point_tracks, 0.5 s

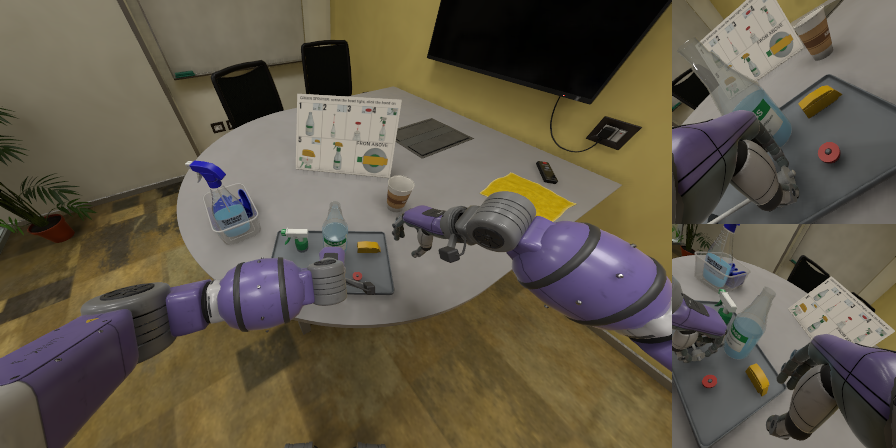R 171 47 537, -4 61 79, -48 -71 52, 41, tips 15 19 124, 24 75 125, 6 75 125, -10 40 66. L 2 140 628, 0 60 80, -2 80 -60, 12, tips 15 -27 124, 16 -65 125, 6 -44 73, -10 -40 65. Base. Head 0 48. Camera 589, 0 -67 -74
0: (424.5, 209.8, 0.442)
1: (415.0, 252.6, 0.521)
2: (398.5, 233.4, 0.553)
3: (0.015, 0.019, 0.124)
4: (0.024, 0.075, 0.125)
5: (0.006, 0.075, 0.125)
6: (-0.010, 0.040, 0.066)
10: (335.5, 251.4, 0.532)
11: (335.5, 278.3, 0.618)
12: (335.7, 267.8, 0.637)
13: (0.015, -0.027, 0.124)
14: (0.016, -0.065, 0.125)
15: (0.006, -0.044, 0.073)
16: (-0.010, -0.040, 0.065)
base: (0.000, 0.000, 0.000)
head: (0.000, 0.838)

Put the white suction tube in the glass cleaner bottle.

0: (424.5, 209.8, 0.442)
1: (415.1, 252.7, 0.521)
2: (398.4, 233.4, 0.553)
5: (0.006, 0.076, 0.125)
10: (335.5, 238.4, 0.496)
11: (335.5, 266.8, 0.586)
12: (335.6, 260.0, 0.598)
13: (0.016, -0.044, 0.119)
14: (0.018, -0.049, 0.120)
15: (0.006, -0.044, 0.067)
16: (-0.010, -0.040, 0.059)
